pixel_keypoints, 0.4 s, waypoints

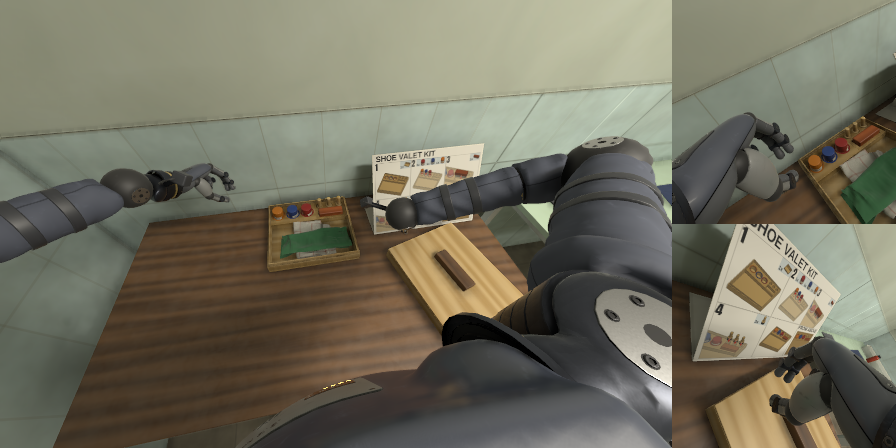R 225 6 702, 19 57 80, 51 -75 42, 23, tips 15 28 124, 24 66 125, 6 66 125, -10 40 66, -22 39 60. L -303 -87 622, 35 39 85, -4 91 -40, 22, tips 15 -28 124, 24 -65 125, 7 -65 125, -10 -40 66, -21 -39 60. Base. Head -22 52. Camera 743, 0 -62 -79

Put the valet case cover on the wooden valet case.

R626498476605541478616528477t500500500i500500500l500500500 L352412501389463498393440503t500500500i500499500m500499500r500499500l500500500 B500500500
